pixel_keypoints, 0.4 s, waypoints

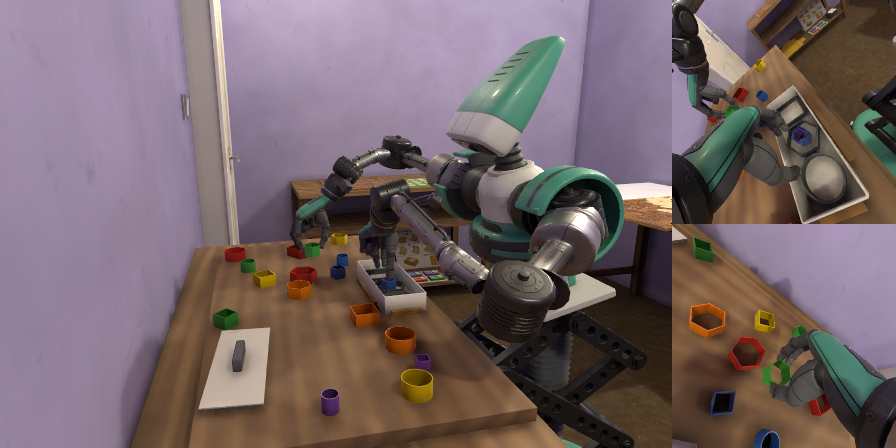R -67 55 1254, 2 97 24, -99 5 -11, 35, tips 15 20 124, 24 70 126, 7 69 125, -10 42 56, -22 42 51. L 113 100 1080, 5 96 27, 17 26 -95, 58, tips 15 -10 125, 24 -84 125, 7 -84 126, -10 -40 66, -21 -39 59. Base. Camera 1282, -3 -97 -24

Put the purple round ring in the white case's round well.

R490468466497533473484537460t501512498i499494499m500493498r500499501l501500501 L537508394543603389532580403t500503500i500498500m500498500r500500500l500500499 B500500500
